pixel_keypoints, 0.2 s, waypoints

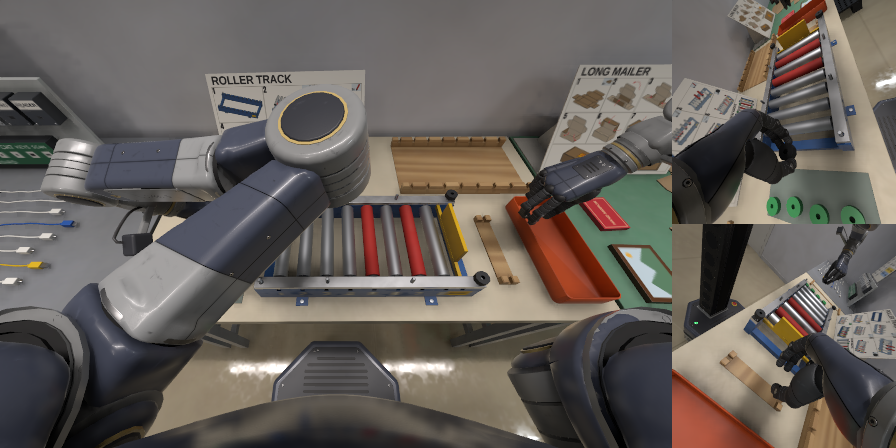R 432 -18 497, 0 56 83, -98 15 -10, 26, tips 15 26 125, 24 67 125, 6 68 125, -10 41 66, -21 40 59. L -201 22 486, -1 55 83, -89 37 -25, 20, tips 15 -28 124, 24 -63 125, 6 -63 125, -10 -41 57, -21 -41 51. Base. Head 0 56. Camera 555, 0 -56 -83

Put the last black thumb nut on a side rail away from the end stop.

R752424500t500500500r500500500l499500499 L381479449400536464413531453t501484495i499508498m500509496r499499500l500499500 B500500500 E500500
